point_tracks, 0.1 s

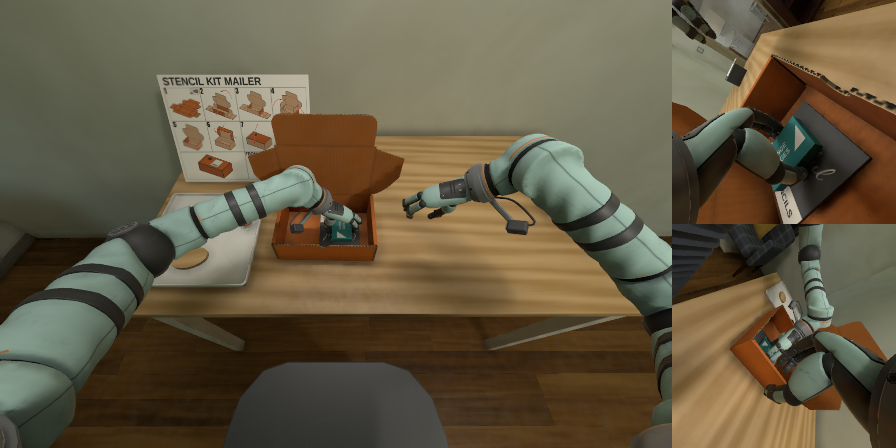R 179 -20 493, -6 34 94, -99 -10 -3, 30, tips 13 18 104, 18 61 105, 3 61 105. L 14 14 643, 0 46 89, -100 -2 1, 52, tips 12 -9 105, 17 -74 105, 4 -74 105. Base. Head 0 46. Camera 1336, 0 -58 -82
0: (450.2, 185.1, 0.381)
1: (432.1, 214.6, 0.494)
2: (408.6, 212.1, 0.493)
3: (0.013, 0.018, 0.104)
4: (0.018, 0.061, 0.105)
5: (0.003, 0.061, 0.105)
10: (340.9, 204.8, 0.536)
11: (326.9, 227.7, 0.643)
12: (353.2, 228.2, 0.642)
13: (0.012, -0.009, 0.105)
14: (0.017, -0.074, 0.105)
15: (0.004, -0.074, 0.105)
base: (0.000, 0.000, 0.000)
head: (-0.001, 0.803)

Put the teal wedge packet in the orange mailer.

0: (450.3, 185.2, 0.381)
1: (432.3, 214.6, 0.494)
2: (408.6, 212.1, 0.493)
5: (0.004, 0.060, 0.105)
10: (341.0, 204.9, 0.537)
11: (326.3, 227.8, 0.644)
12: (354.0, 228.3, 0.643)
13: (0.012, -0.007, 0.105)
14: (0.017, -0.076, 0.105)
15: (0.004, -0.077, 0.105)
